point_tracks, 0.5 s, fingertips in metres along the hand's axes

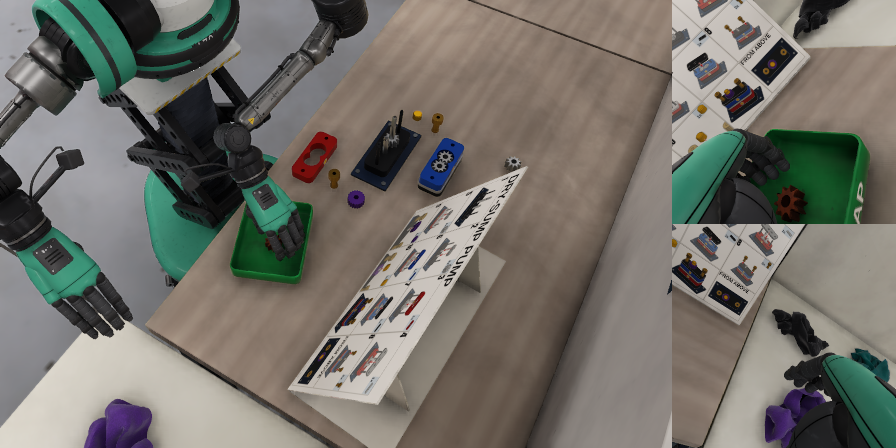R -354 103 855, -1 51 86, 74 58 -34, 96, tips 15 -12 123, 21 106 124, 4 106 125, -13 107 122, -28 104 102. L -125 34 1109, 2 56 83, -61 -65 45, 57, tips 15 -11 124, 21 -83 125, 4 -83 125, -13 -83 122, -28 -85 110. Base. Camera 997, 1 -51 -86
0: (66.6, 254.5, 0.752)
1: (75.2, 268.3, 0.874)
2: (122.0, 316.7, 0.835)
3 thumb: (0.015, -0.012, 0.123)
4 index: (0.021, 0.106, 0.124)
5 middle: (0.004, 0.106, 0.125)
6 ring: (-0.013, 0.107, 0.122)
7 little: (-0.028, 0.104, 0.102)
10: (262.4, 204.3, 1.009)
11: (259.6, 227.5, 1.126)
12: (281.7, 253.9, 1.091)
13 thumb: (0.015, -0.011, 0.124)
14 index: (0.021, -0.083, 0.125)
15 middle: (0.004, -0.083, 0.125)
16 ring: (-0.013, -0.083, 0.122)
17 little: (-0.028, -0.085, 0.110)
base: (0.000, 0.000, 0.000)

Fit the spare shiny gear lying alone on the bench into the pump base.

0: (66.6, 254.3, 0.752)
1: (75.2, 268.2, 0.874)
2: (122.0, 316.5, 0.835)
10: (284.4, 171.6, 0.953)
11: (277.3, 198.9, 1.071)
12: (305.3, 226.6, 1.035)
13 thumb: (0.015, -0.007, 0.124)
14 index: (0.021, -0.086, 0.125)
15 middle: (0.004, -0.086, 0.126)
16 ring: (-0.013, -0.087, 0.122)
17 little: (-0.028, -0.088, 0.110)
